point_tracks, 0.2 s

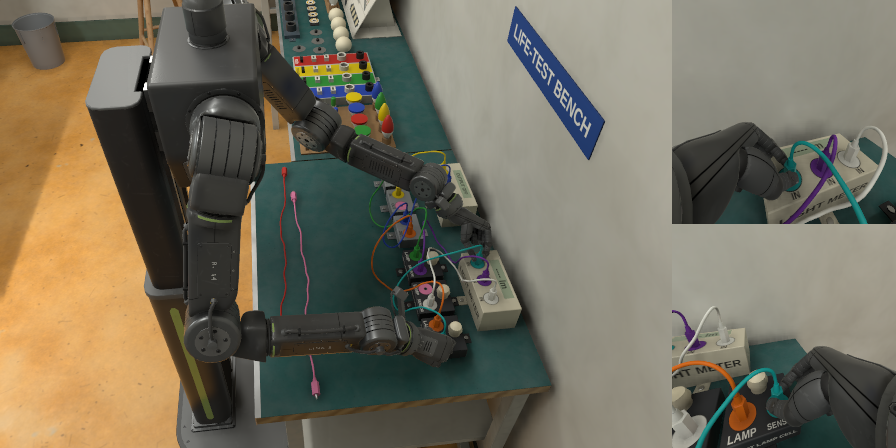R 218 237 1169, 31 12 94, 88 34 -34, 5, tips 16 27 104, 13 51 106, 6 38 52, -9 36 47, -19 36 42. L 319 73 1277, 8 99 8, -99 9 -8, 0, tips 14 -31 104, 14 -51 105, 6 -37 53, -8 -36 47, -18 -35 42. Base. Camera 1050, 0 -70 -71
0: (432.0, 342.6, 1.056)
1: (435.1, 335.5, 1.173)
2: (446.6, 340.5, 1.164)
3: (0.016, 0.027, 0.104)
4: (0.013, 0.051, 0.106)
5: (0.006, 0.038, 0.052)
6: (-0.009, 0.036, 0.047)
7: (-0.019, 0.036, 0.042)
10: (473.2, 202.3, 1.268)
11: (472.3, 255.8, 1.276)
12: (481.1, 254.9, 1.278)
13: (0.014, -0.031, 0.104)
14: (0.014, -0.051, 0.105)
15: (0.006, -0.037, 0.053)
16: (-0.008, -0.036, 0.047)
17: (-0.018, -0.035, 0.042)
base: (0.000, 0.000, 0.000)

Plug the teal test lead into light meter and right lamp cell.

0: (431.2, 342.7, 1.044)
1: (433.2, 335.1, 1.162)
2: (447.1, 341.0, 1.152)
3: (0.016, 0.022, 0.104)
4: (0.013, 0.055, 0.106)
5: (0.006, 0.038, 0.053)
6: (-0.009, 0.035, 0.048)
7: (-0.018, 0.035, 0.043)
10: (473.3, 202.5, 1.267)
11: (472.1, 256.0, 1.276)
12: (480.8, 255.2, 1.278)
13: (0.014, -0.030, 0.104)
14: (0.014, -0.052, 0.105)
16: (-0.009, -0.036, 0.047)
17: (-0.018, -0.034, 0.043)
